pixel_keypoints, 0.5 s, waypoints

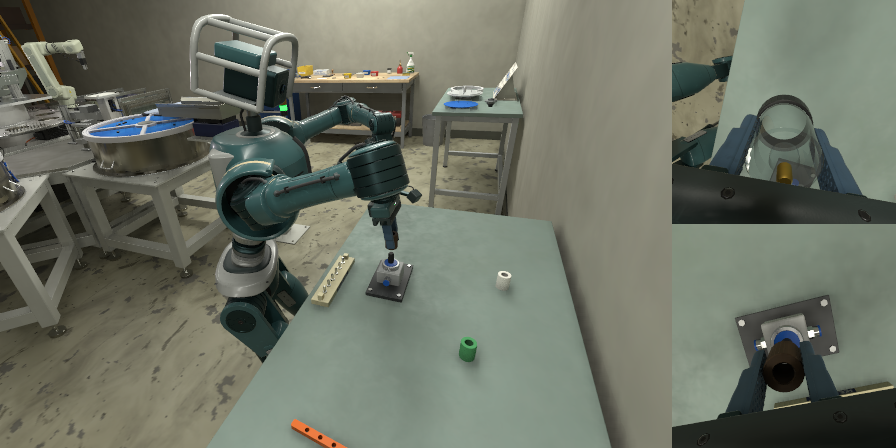R 151 43 944, 23 88 41, -38 47 -80, 32. L 148 -115 1148, 5 87 49, 96 8 -26, 54. Base. Camera 645, -5 -87 -49

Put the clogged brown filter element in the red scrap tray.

R548465487556524474555529501 L545393500554447501534445499
